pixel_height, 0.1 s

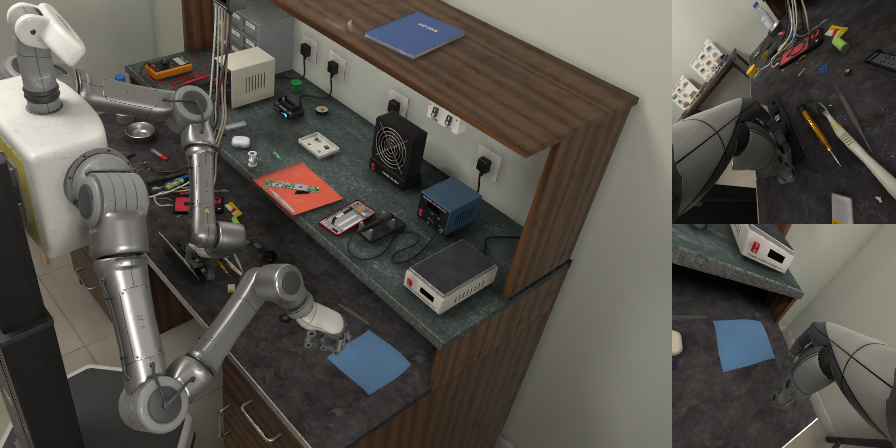R 79 1207 1025, 0 100 0, 100 0 -9, 8, tips 17 33 122, 19 68 124, 7 47 80, -11 44 71. L -252 1328 1370, -11 99 -6, 65 3 -76, 6, tips 17 -35 123, 19 -67 124, 7 -47 80, -11 -44 72. Base. Camera 1341, 5 63 77, 100 -9 0

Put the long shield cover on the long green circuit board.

R324347134500500500501t500499500i500500500m500500500r500500500 L202271013500500500494t501495500i500505500m500500500r500500500 B500500500
